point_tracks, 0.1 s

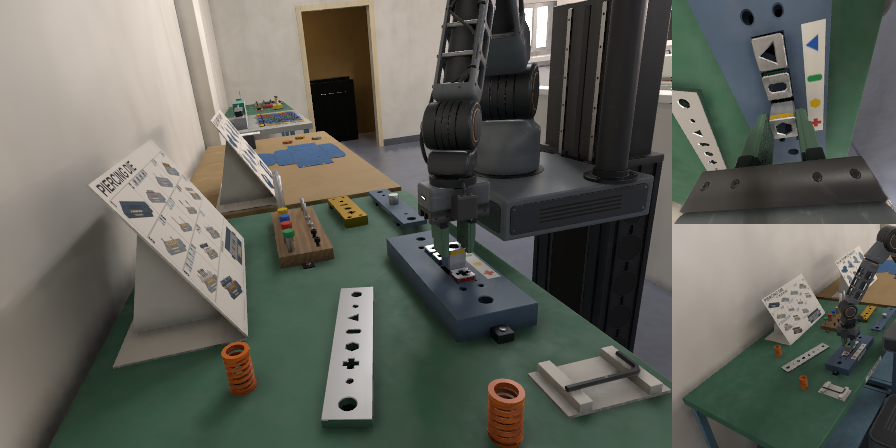R 188 33 694, 10 93 35, 98 -16 15, 30. Base. Camera 371, -11 -93 -34
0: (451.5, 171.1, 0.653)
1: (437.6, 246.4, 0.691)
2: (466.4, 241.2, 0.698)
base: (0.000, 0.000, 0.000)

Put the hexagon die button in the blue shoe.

0: (450.3, 171.1, 0.654)
1: (445.6, 244.8, 0.693)
2: (457.3, 242.7, 0.696)
